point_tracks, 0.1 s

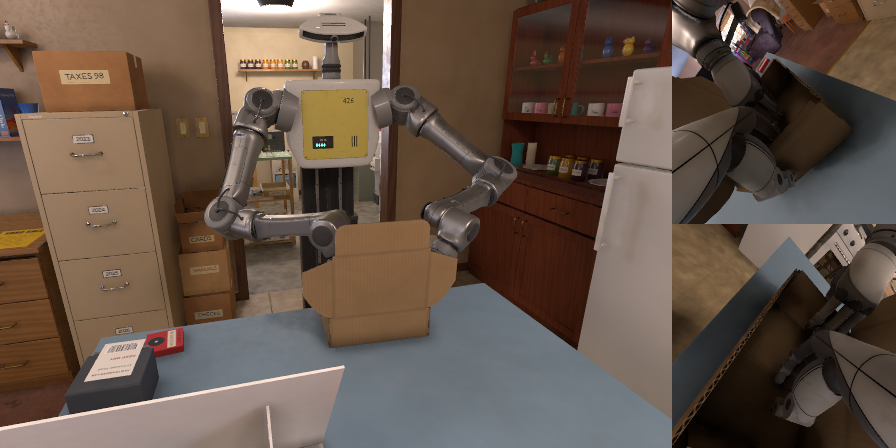R 48 234 956, -18 98 8, 98 17 11, 20, tips 16 32 134, 25 68 134, 7 69 135, -11 70 132. L 202 214 965, 3 100 4, 98 -3 17, 14, tips 17 -38 132, 25 -68 135, 6 -68 135, -11 -67 130. Base. Camera 542, -2 -95 -31
0: (363.8, 271.1, 0.946)
1: (346.7, 317.4, 0.954)
2: (362.6, 319.8, 0.958)
3: (0.016, 0.032, 0.134)
4: (0.025, 0.068, 0.134)
5: (0.007, 0.069, 0.135)
6: (-0.011, 0.070, 0.132)
10: (415.7, 261.0, 0.961)
11: (423.2, 308.8, 0.968)
12: (410.1, 309.8, 0.963)
13: (0.017, -0.038, 0.132)
14: (0.025, -0.068, 0.135)
15: (0.006, -0.068, 0.135)
16: (-0.011, -0.067, 0.130)
base: (0.000, 0.000, 0.000)

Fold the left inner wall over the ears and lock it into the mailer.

0: (363.9, 275.9, 0.951)
1: (343.2, 321.3, 0.957)
2: (365.2, 324.8, 0.963)
3: (0.015, 0.032, 0.134)
4: (0.029, 0.099, 0.137)
6: (-0.011, 0.069, 0.132)
10: (413.8, 262.2, 0.977)
11: (421.5, 310.8, 0.963)
12: (413.8, 311.4, 0.960)
13: (0.017, -0.054, 0.127)
14: (0.024, -0.057, 0.131)
15: (0.006, -0.064, 0.133)
